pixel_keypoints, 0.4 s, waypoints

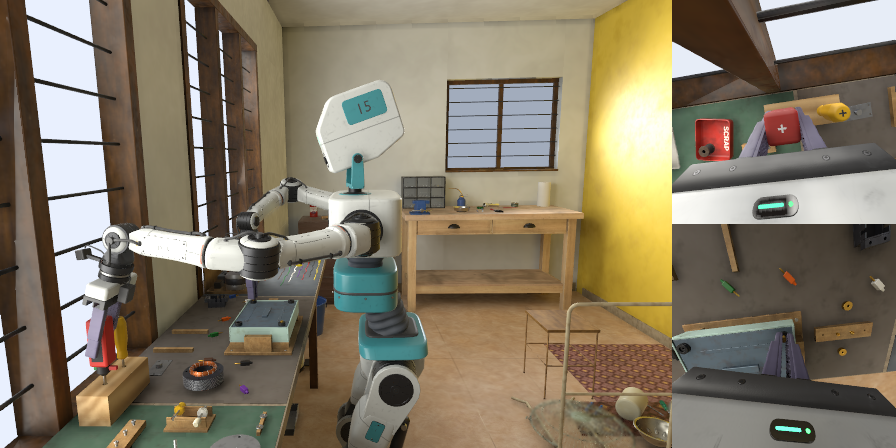R -288 244 1534, 3 99 17, 29 -17 94, 8. L -531 275 996, -28 95 15, 4 -15 99, 42. Base. Camera 576, -2 -99 -15

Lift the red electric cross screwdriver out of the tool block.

R414556501416607504417605497 L275607500271674495257688505 B500500500
